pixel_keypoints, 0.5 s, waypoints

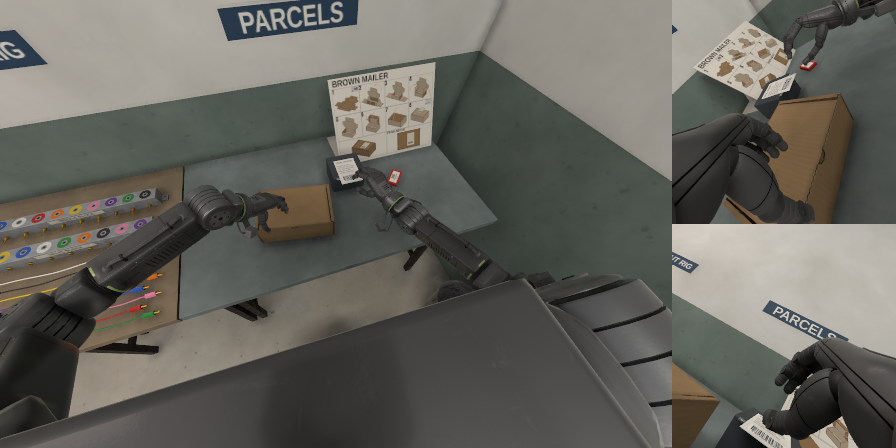R 66 -127 695, -60 -20 78, -28 -86 -44, 26, tips 12 20 104, 18 58 105, 3 59 106, -10 60 103, -23 61 92. L -166 -13 623, 10 50 86, -54 76 -37, 59, tips 12 -3 105, 17 -75 105, 3 -75 105, -11 -76 102, -23 -77 91. Base. Head -16 58. Camera 663, 0 -52 -85

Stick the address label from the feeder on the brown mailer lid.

R543465612519453587516439586t500500500i500500500r500500500 L423452500432506502448478498t500500500i500500500m501501500r500499500l500500500 B500500500
